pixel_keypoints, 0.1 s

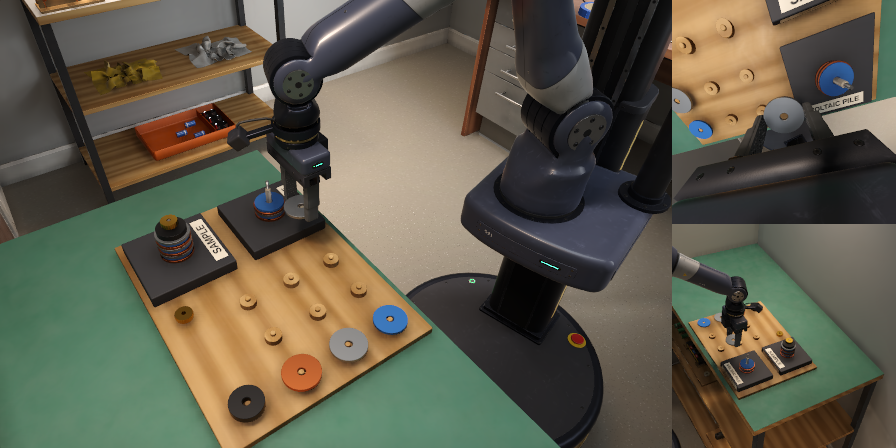R -57 -35 837, 0 74 67, -56 -56 61, 54. Base. Camera 656, 1 -74 -68

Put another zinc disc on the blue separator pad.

R439344527454453531435424520 B500500500
